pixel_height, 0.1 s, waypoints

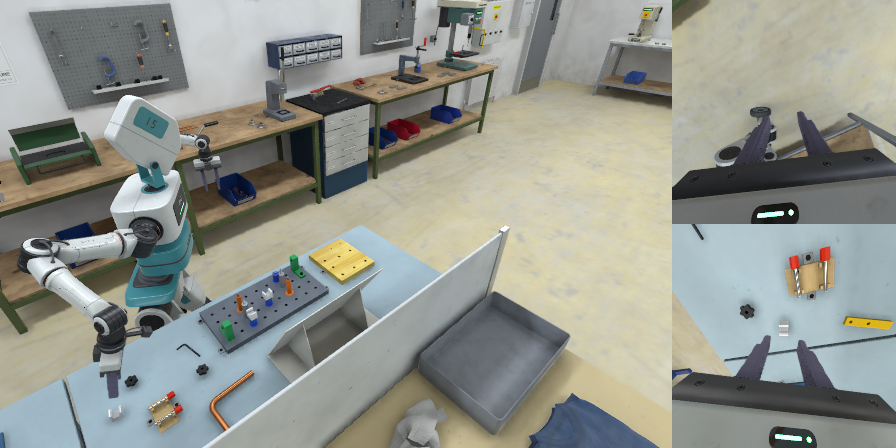R -663 1000 657, -25 96 -8, 33 1 -94, 50. L -676 964 1795, 0 100 0, 94 0 35, 50. Base. Camera 1147, -1 56 83, 100 2 0

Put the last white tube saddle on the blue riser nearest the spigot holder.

R117403063497511508500 L212187183500501500500 B500500500
